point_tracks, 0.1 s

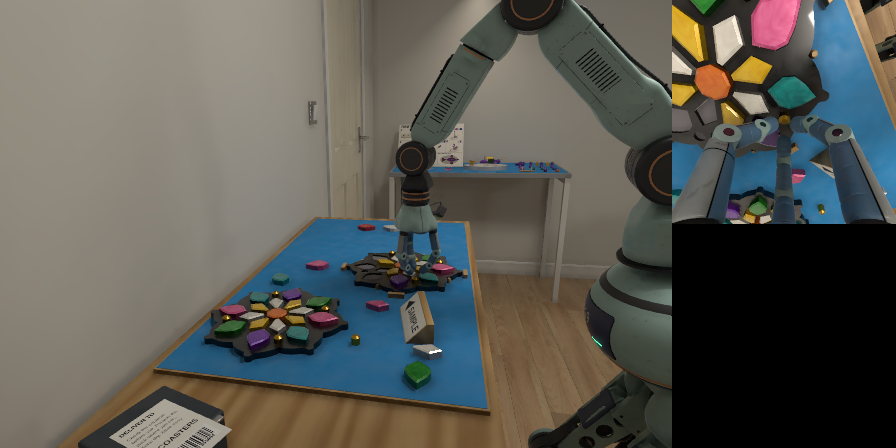R 182 98 1023, 4 96 26, 16 26 -95, 17, tips 0 -16 147, 14 8 146, -14 8 146. Base. Camera 433, -3 -96 -26
0: (414.6, 215.2, 0.991)
1: (411.6, 263.1, 1.040)
2: (416.9, 268.7, 1.005)
3: (0.000, -0.016, 0.147)
4: (0.014, 0.008, 0.146)
5: (-0.014, 0.008, 0.146)
base: (0.000, 0.000, 0.000)

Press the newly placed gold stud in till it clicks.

0: (415.2, 216.0, 0.992)
1: (412.2, 264.6, 1.037)
2: (416.1, 268.8, 1.010)
3: (0.000, -0.011, 0.147)
4: (0.010, 0.006, 0.146)
5: (-0.010, 0.006, 0.146)
